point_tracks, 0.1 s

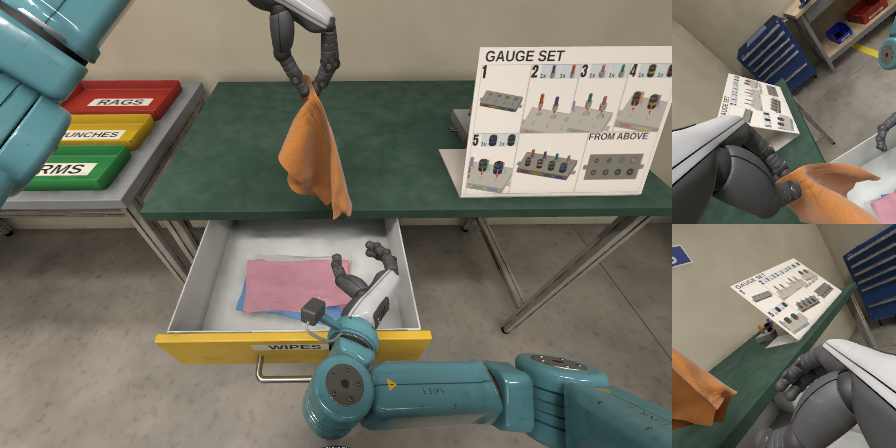R 32 52 486, -34 -49 80, 94 -26 23, 45, tips 15 17 124, 21 77 125, 4 77 125. L -39 -193 408, 0 66 75, -98 14 -12, 0, tips 16 -41 123, 16 -56 125, 5 -55 123. Base. Head 0 49. Camera 1311, 0 -66 -75
0: (388.3, 305.4, 0.390)
1: (336.0, 259.4, 0.479)
2: (371.4, 248.6, 0.494)
3: (0.015, 0.017, 0.124)
4: (0.021, 0.077, 0.125)
5: (0.004, 0.077, 0.125)
10: (299.4, -23.7, 0.318)
11: (300.4, 87.3, 0.407)
12: (314.4, 86.2, 0.409)
13: (0.016, -0.041, 0.123)
14: (0.016, -0.056, 0.125)
15: (0.005, -0.055, 0.123)
base: (0.000, 0.000, 0.000)
head: (0.000, 0.850)

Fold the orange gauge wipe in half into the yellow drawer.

0: (388.3, 305.0, 0.390)
1: (336.0, 259.1, 0.479)
2: (371.4, 248.3, 0.494)
4: (0.021, 0.076, 0.125)
10: (299.1, -23.8, 0.318)
11: (300.1, 87.3, 0.407)
12: (314.2, 86.1, 0.409)
13: (0.019, -0.063, 0.112)
14: (0.019, -0.038, 0.117)
15: (0.005, -0.049, 0.121)
